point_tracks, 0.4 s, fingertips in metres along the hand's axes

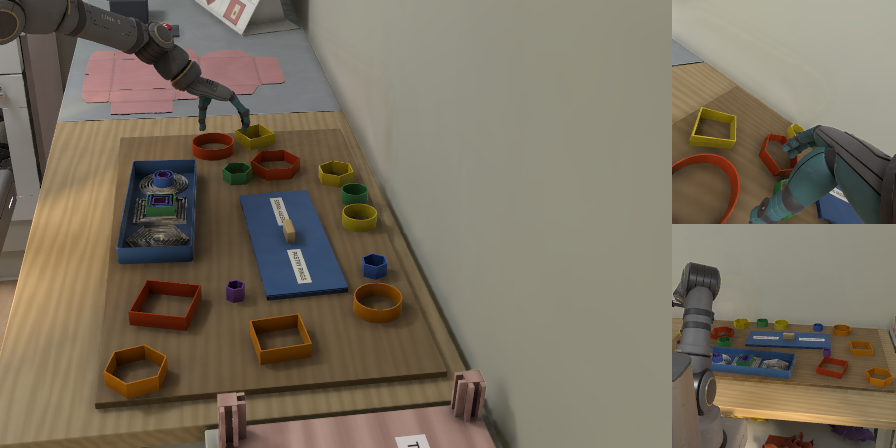R -227 -199 1733, 7 80 59, 99 -2 -10, 73, tips 12 -4 105, 17 82 105, 3 82 105. Base. Camera 1661, 3 -87 -50
0: (213.4, 70.0, 1.662)
1: (200.0, 124.7, 1.737)
2: (245.5, 123.5, 1.728)
3 thumb: (0.012, -0.004, 0.105)
4 index: (0.017, 0.082, 0.105)
5 middle: (0.003, 0.082, 0.105)
base: (0.000, 0.000, 0.000)

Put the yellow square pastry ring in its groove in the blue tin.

0: (232.8, 61.4, 1.715)
1: (215.1, 118.5, 1.772)
2: (259.7, 112.4, 1.793)
